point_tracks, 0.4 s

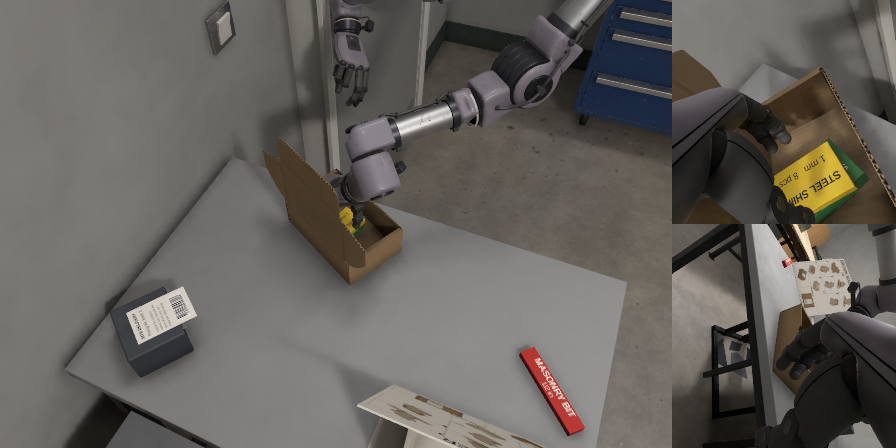R 24 -313 1392, -30 82 48, 44 57 -69, 58, tips 15 11 124, 24 83 125, 5 83 125, -11 40 66, -27 38 60. L 11 -22 1211, 5 62 78, 74 51 -45, 65, tips 15 -7 124, 24 -86 126, 5 -87 125, -11 -40 66, -27 -38 60. Base. Camera 1012, -5 -62 -78
0: (361.4, 45.0, 1.335)
1: (337.9, 86.8, 1.419)
2: (352.6, 100.1, 1.365)
3: (0.015, 0.011, 0.124)
4: (0.024, 0.083, 0.125)
5: (0.005, 0.083, 0.125)
6: (-0.011, 0.040, 0.066)
7: (-0.027, 0.038, 0.060)
10: (337.9, 173.1, 1.117)
11: (355.6, 222.8, 1.192)
12: (325.7, 202.6, 1.230)
13: (0.015, -0.007, 0.124)
14: (0.024, -0.086, 0.126)
15: (0.005, -0.087, 0.125)
16: (-0.011, -0.040, 0.066)
17: (-0.027, -0.038, 0.060)
base: (0.000, 0.000, 0.000)

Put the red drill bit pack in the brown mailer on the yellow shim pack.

0: (361.3, 45.0, 1.335)
1: (337.8, 86.8, 1.419)
2: (352.6, 100.1, 1.365)
3: (0.015, 0.010, 0.124)
10: (337.3, 161.7, 1.092)
11: (355.5, 213.1, 1.167)
12: (325.1, 192.7, 1.205)
14: (0.025, -0.087, 0.126)
15: (0.005, -0.087, 0.126)
